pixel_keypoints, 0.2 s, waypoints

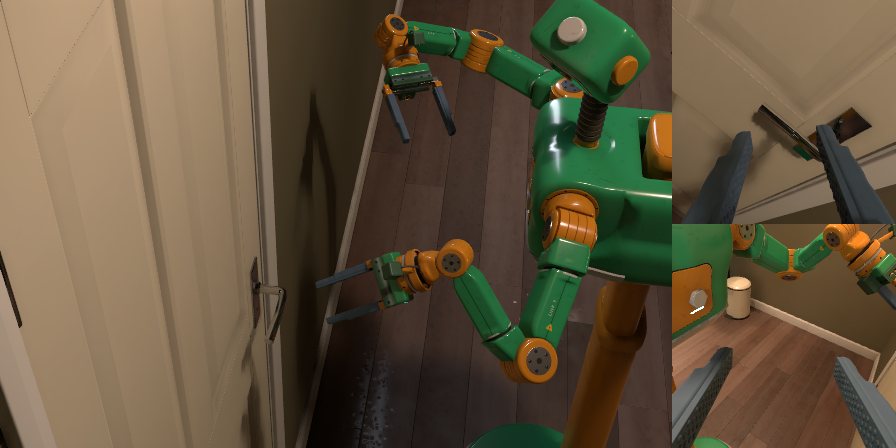R 169 -169 1873, 28 88 -39, -95 18 -27, 80. L -11 128 1685, -87 32 38, -29 -95 13, 50. Camera 2364, 1 -72 -69

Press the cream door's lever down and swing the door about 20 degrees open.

R570282500615356500565368500 L546580502477584503492643508
